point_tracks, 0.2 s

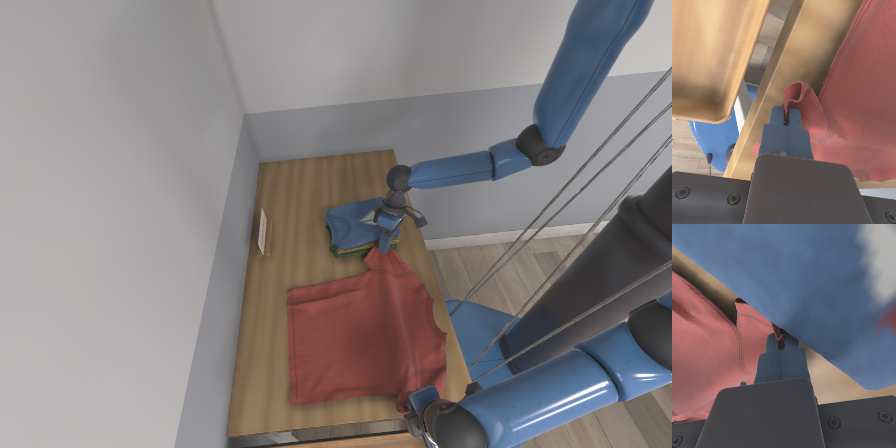R 144 70 938, -11 84 53, 49 -41 76, 4. L 170 391 666, -5 37 93, -33 -88 34, 3. Base. Camera 815, -6 -65 -76
0: (391.3, 212.0, 0.875)
1: (381.5, 248.3, 0.929)
2: (384.5, 244.6, 0.947)
10: (434.3, 418.2, 0.555)
11: (412.7, 400.9, 0.670)
12: (417.2, 412.7, 0.662)
base: (0.000, 0.000, 0.000)

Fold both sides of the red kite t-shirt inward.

0: (391.2, 211.7, 0.875)
1: (381.4, 247.9, 0.930)
2: (384.2, 244.5, 0.947)
10: (434.7, 418.5, 0.555)
11: (413.0, 401.3, 0.670)
12: (417.2, 412.2, 0.663)
